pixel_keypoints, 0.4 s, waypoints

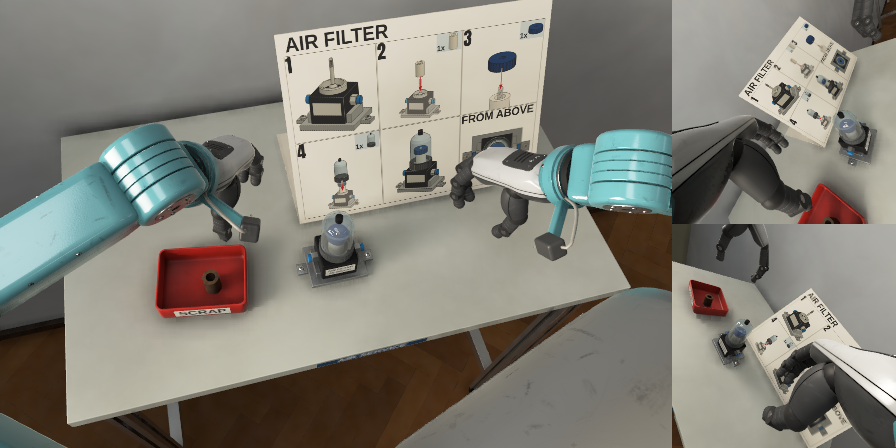R 186 -14 715, -5 50 86, -61 -70 38, 44, tips 15 17 124, 24 76 125, 6 76 125. L -123 -26 700, -4 50 86, -27 83 -50, 71, tips 16 -4 125, 24 -90 126, 6 -90 126. Base. Camera 799, 5 -50 -86

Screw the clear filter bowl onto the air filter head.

done
